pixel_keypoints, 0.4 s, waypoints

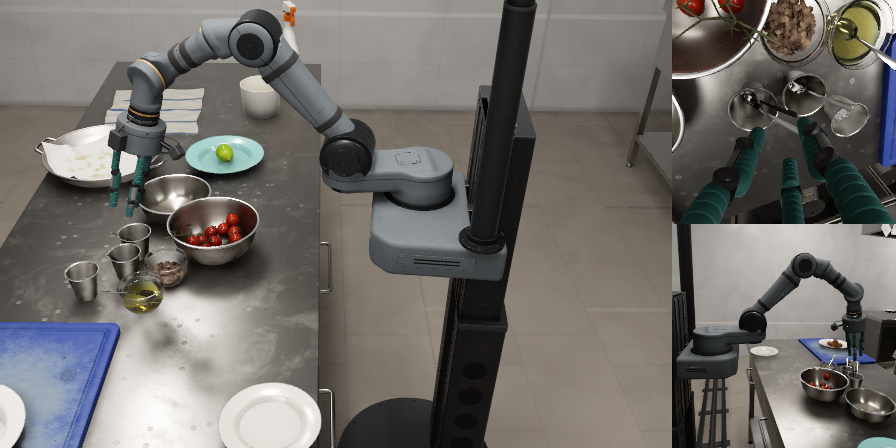R -455 -44 1574, -29 86 43, 44 52 -73, 40. Base. Camera 1018, 2 -83 -56

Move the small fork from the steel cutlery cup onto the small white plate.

R290435510278495510283517510 B500500500
